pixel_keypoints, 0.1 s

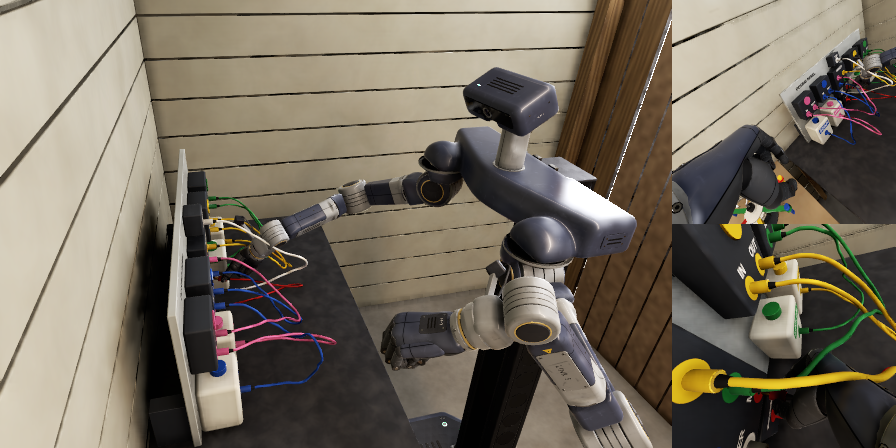R -342 163 1453, -68 74 -2, -14 -9 99, 4, tips 14 33 124, 16 59 126, 7 45 63, -10 43 56, -22 42 51. L 107 216 767, -20 72 67, 95 31 -5, 12, tips 15 -28 124, 16 -66 125, 6 -44 75, -10 -40 66, -21 -39 59. Base. Camera 1014, 2 -86 -51

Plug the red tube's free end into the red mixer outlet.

R414535499387579503388576496t502510497i501491497m500500500r500500500l501500501 L588632500573700500556693500t500500500i500500500m500500500r500500499l501500499 B500500500
